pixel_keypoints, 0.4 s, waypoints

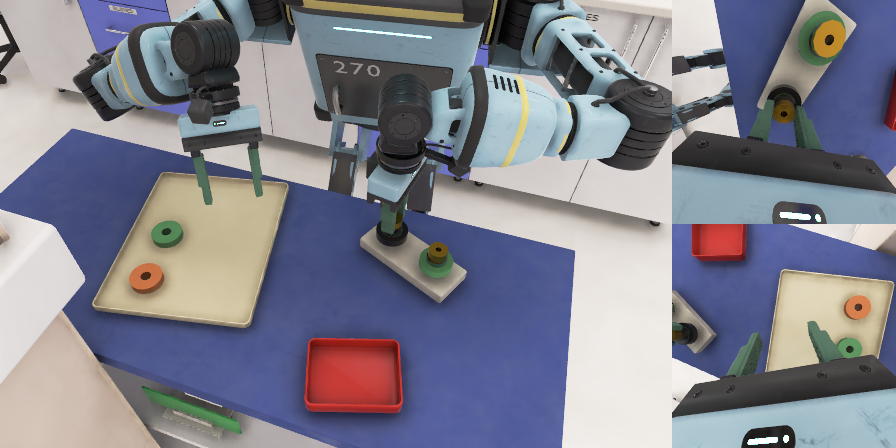R -155 -49 795, 11 93 34, -97 17 -15, 64. L 92 -10 845, 1 67 74, -49 65 -58, 29. Base. Camera 697, -1 -67 -74

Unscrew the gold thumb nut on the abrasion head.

R382331500 L562404500545507497566472503 B500500500
